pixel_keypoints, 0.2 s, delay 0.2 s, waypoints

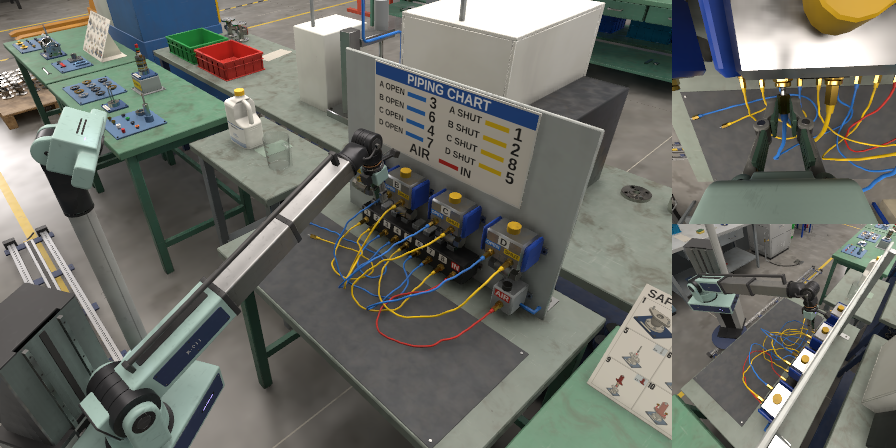R 146 -90 1585, 24 66 71, 65 44 -62, 14. Base. Camera 1125, -4 -79 -61

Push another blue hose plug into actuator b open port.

R538415503544454500548458506 B500500500
